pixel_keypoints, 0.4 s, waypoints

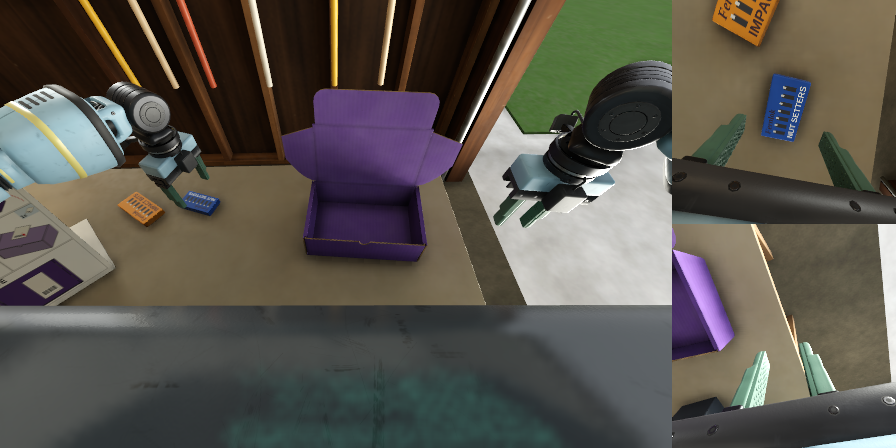R 309 -10 453, -3 56 83, 100 8 -2, 36. L -346 -86 628, -1 56 83, 31 -79 54, 84. Base. Head 0 56. Camera 1399, 0 -56 -83

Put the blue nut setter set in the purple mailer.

R728414499660488500692492500 L344415579378444564354489570 B500500500 E500500
